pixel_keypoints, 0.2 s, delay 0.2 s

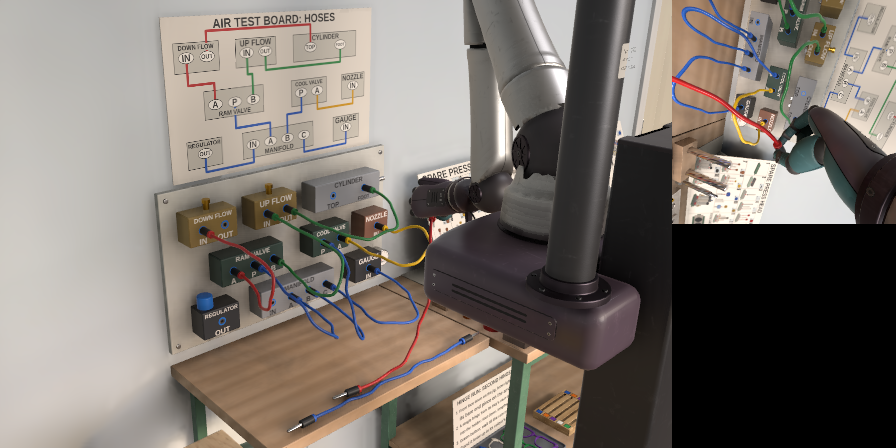R 194 -19 1381, 21 15 97, -97 -8 22, 2, tips 15 35 124, 17 59 125, 6 45 63, -10 43 56, -22 42 51. Base. Camera 1604, 0 -94 -35

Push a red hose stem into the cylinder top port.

R582448491573477493565478488t502518494i502482493m500500500r500500500l501499501 B500500500
